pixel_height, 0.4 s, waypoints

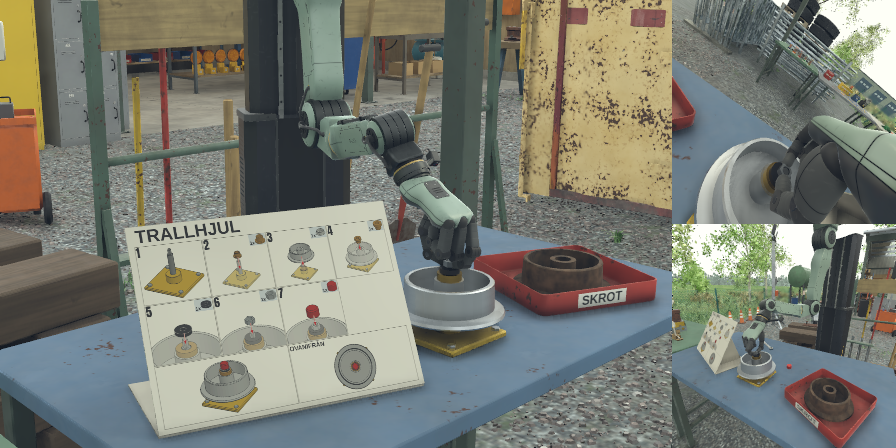R 198 488 1555, 2 100 -2, 65 -3 -76, 5, tips 22 38 128, 24 71 130, 8 54 76, -14 52 68. Base. Camera 614, 0 25 97, 100 0 0

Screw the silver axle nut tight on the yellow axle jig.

R447268125499550500495t501509497i502490495m500500500r500500500 B501500500
